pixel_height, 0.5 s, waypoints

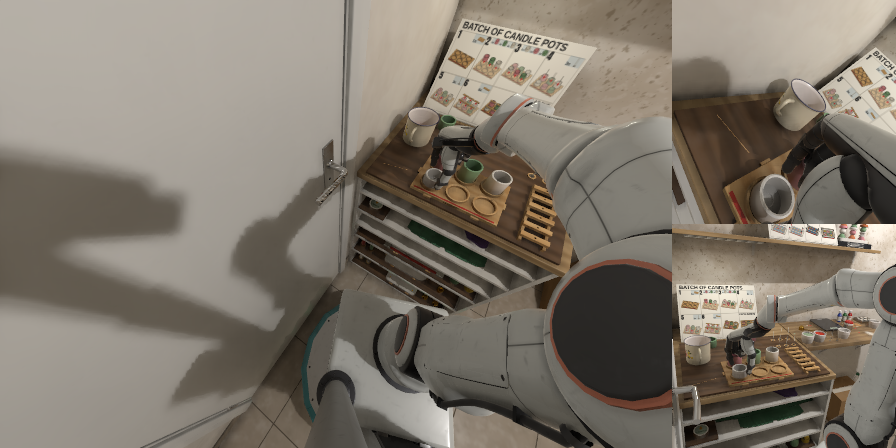R 308 506 488, 1 100 1, 8 -1 100, 47, tips 22 20 176, 21 113 178, 9 62 105, -14 57 94, -30 56 84. Camera 578, 0 86 51, 100 0 0

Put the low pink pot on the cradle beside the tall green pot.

R460150120500503501501t500500500i500500500m500500500r500500500l501500500
